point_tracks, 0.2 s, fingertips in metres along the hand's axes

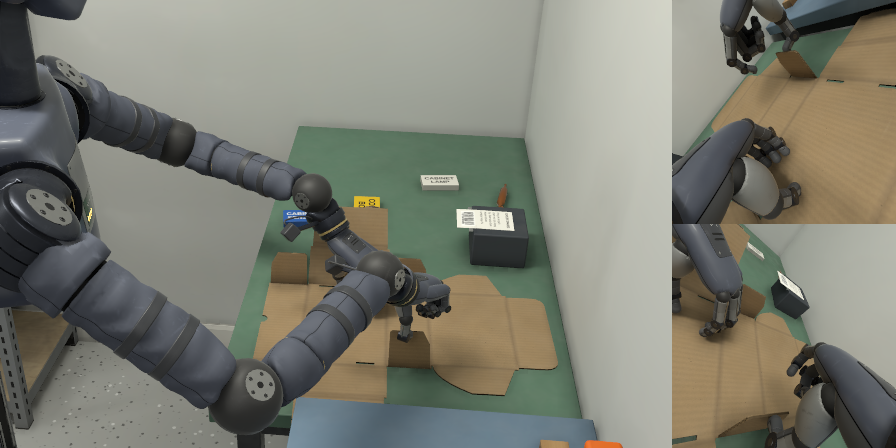R 142 171 1518, 16 80 57, 55 -55 63, 35, tips 16 13 112, 15 82 113, 7 43 75, -10 40 66, -22 39 60. L 39 146 1668, 1 87 50, -85 -26 46, 37, tips 16 -25 123, 21 -77 126, 4 -75 125, -12 -76 122, -28 -77 110. Base. Camera 1785, 2 -86 -50
0: (410.7, 269.1, 1.449)
1: (410.7, 334.0, 1.501)
2: (426.4, 314.0, 1.535)
3 thumb: (0.016, 0.013, 0.112)
4 index: (0.015, 0.082, 0.113)
5 middle: (0.007, 0.043, 0.075)
6 ring: (-0.010, 0.040, 0.066)
7 little: (-0.022, 0.039, 0.060)
10: (356.2, 246.3, 1.608)
11: (343.0, 296.8, 1.681)
12: (369.1, 305.7, 1.655)
13 thumb: (0.016, -0.025, 0.123)
14 index: (0.021, -0.077, 0.126)
15 middle: (0.004, -0.075, 0.125)
16 ring: (-0.012, -0.076, 0.122)
17 little: (-0.028, -0.077, 0.110)
base: (0.000, 0.000, 0.000)

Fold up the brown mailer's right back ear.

0: (410.8, 267.2, 1.481)
1: (410.9, 330.8, 1.532)
2: (426.4, 311.2, 1.566)
3 thumb: (0.017, 0.014, 0.112)
6 ring: (-0.010, 0.040, 0.067)
7 little: (-0.021, 0.039, 0.060)
10: (354.1, 254.0, 1.620)
11: (336.5, 301.6, 1.697)
12: (367.3, 313.5, 1.667)
13 thumb: (0.014, -0.008, 0.125)
14 index: (0.022, -0.067, 0.125)
15 middle: (0.004, -0.076, 0.125)
17 little: (-0.027, -0.077, 0.110)
